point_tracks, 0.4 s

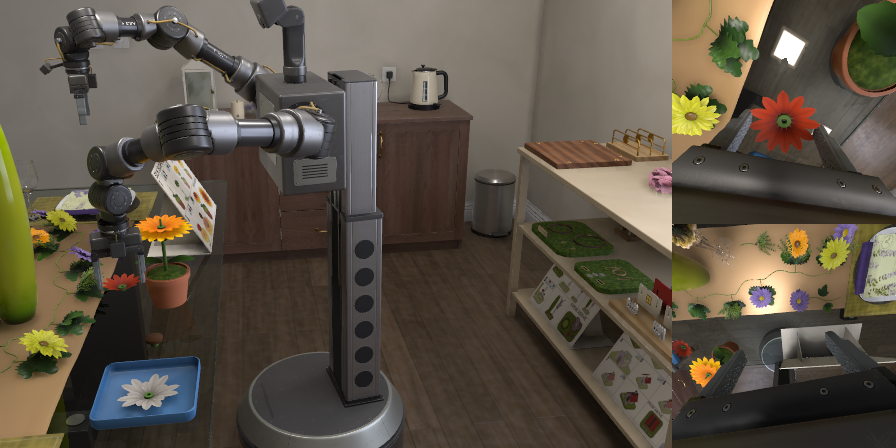R -704 -303 1872, 1 93 37, -28 -35 89, 110. L -506 133 1575, 0 93 37, 93 -14 35, 84. Base. Camera 833, -1 -93 -37
0: (77.1, 71.5, 1.828)
1: (82.4, 119.8, 1.814)
2: (85.0, 110.2, 1.930)
10: (113.9, 232.2, 1.530)
11: (143.0, 275.5, 1.593)
12: (97.0, 283.1, 1.557)
base: (0.000, 0.000, 0.000)

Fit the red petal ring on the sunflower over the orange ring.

0: (77.0, 71.5, 1.828)
1: (82.3, 119.7, 1.814)
2: (84.9, 110.2, 1.930)
10: (115.1, 187.9, 1.514)
11: (143.9, 233.4, 1.576)
12: (99.1, 240.0, 1.541)
